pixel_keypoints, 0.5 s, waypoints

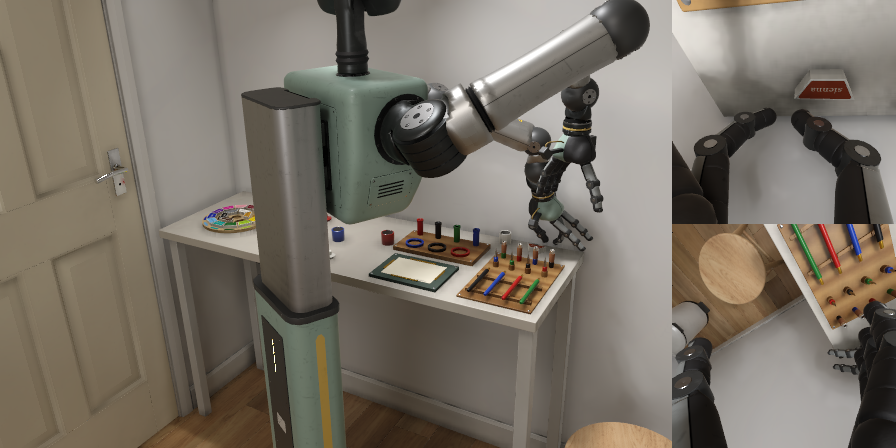R 537 -64 1464, 6 92 38, -47 -31 82, 126, tips 0 -75 145, 23 74 147, 0 74 147, -23 74 147. L 604 41 1809, 30 79 53, -72 -18 67, 13, tips 0 16 145, 23 -102 129, 0 -15 146, -23 -102 129. Base. Camera 797, -6 -92 -38

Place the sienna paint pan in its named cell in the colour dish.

R737381500i500500500m500500500r500500500 L706480504704530504718534501t500500500i500500500m500500500r500500500 B500500500
